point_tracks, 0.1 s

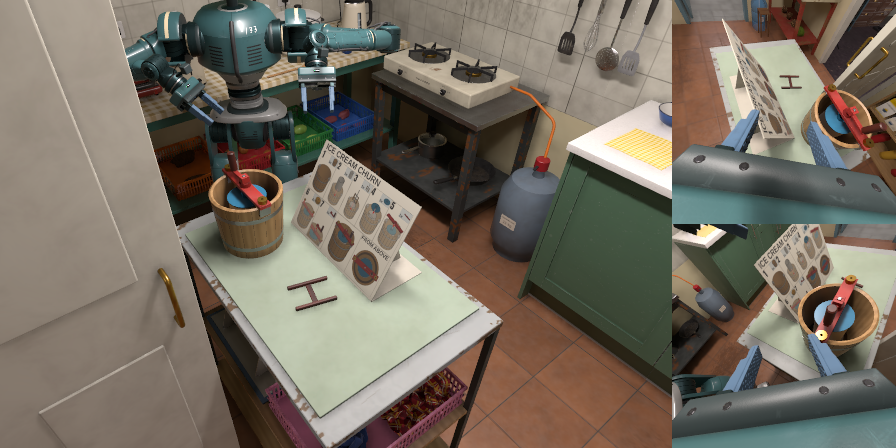R -368 -328 1429, 75 60 27, -24 63 -74, 65. L -52 -342 1396, 5 98 -17, -100 5 -5, 67. Base. Camera 1835, 0 -77 -64
0: (179.8, 87.2, 1.396)
1: (219.0, 107.9, 1.460)
2: (206.9, 120.9, 1.397)
10: (315.5, 69.4, 1.416)
11: (302.7, 107.7, 1.394)
12: (332.2, 106.8, 1.398)
base: (0.000, 0.000, 0.000)

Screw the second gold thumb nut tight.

done
